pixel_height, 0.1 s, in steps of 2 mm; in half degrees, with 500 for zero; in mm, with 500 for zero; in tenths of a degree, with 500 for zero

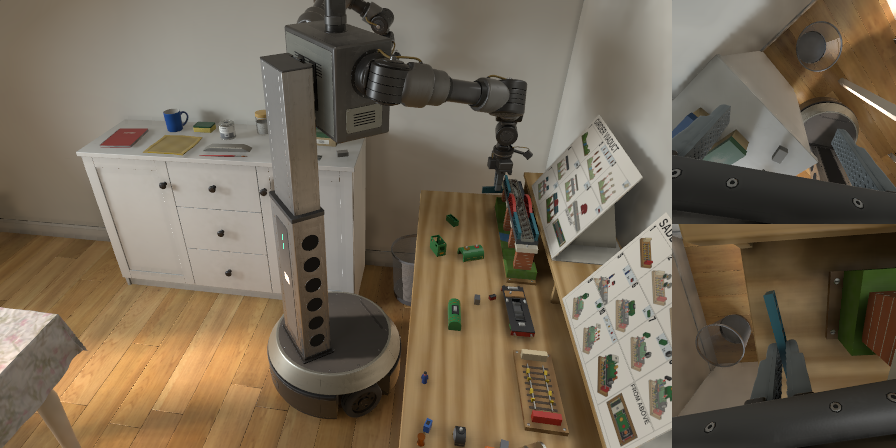R 562 859 1555, 1 100 0, -2 0 -100, 7. L 180 656 2067, 0 100 0, 45 0 -89, 110. Base. Camera 1716, -2 54 84, 100 3 0

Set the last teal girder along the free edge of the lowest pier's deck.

R500175453500488501493 L381090530500500500500 B500500500
